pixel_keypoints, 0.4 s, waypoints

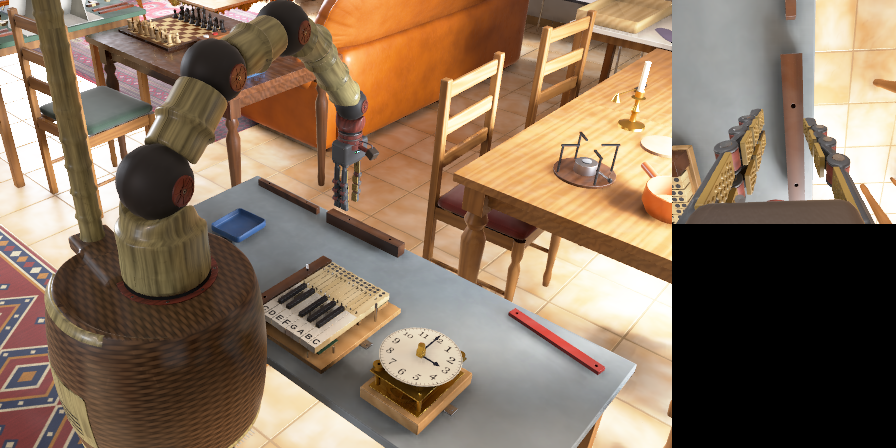R 34 -72 1914, -2 84 54, 67 -39 63, 44. Base. Camera 1095, 2 -84 -54

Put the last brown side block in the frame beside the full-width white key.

R513406509506469509520456509 B500500500
